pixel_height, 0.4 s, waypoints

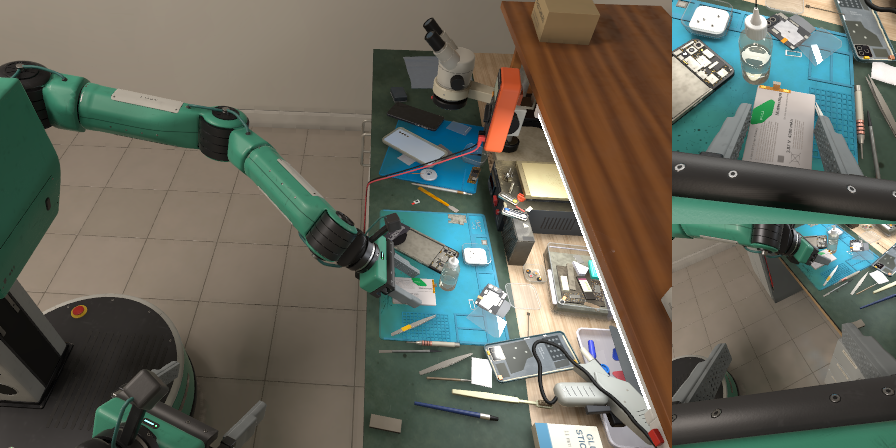R -142 552 254, 35 56 75, 91 -2 -42, 110. L 153 788 580, 76 64 -6, -6 -2 -100, 63. Camera 832, 0 73 69, 100 0 0

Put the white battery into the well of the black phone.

R211392280500500500500 L407248051500539495492
